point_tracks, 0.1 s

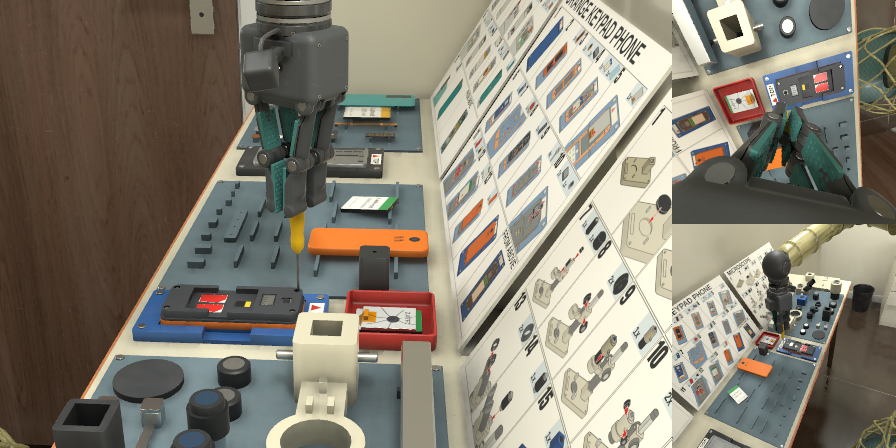R -36 -31 791, 0 92 39, -81 -23 54, 6. Base. Camera 404, 0 -92 -39
0: (293.5, 56.7, 0.744)
1: (307.1, 191.4, 0.784)
2: (284.3, 185.3, 0.798)
base: (0.000, 0.000, 0.000)

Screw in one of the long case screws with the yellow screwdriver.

0: (293.6, 60.2, 0.745)
1: (303.7, 193.9, 0.787)
2: (286.4, 189.1, 0.798)
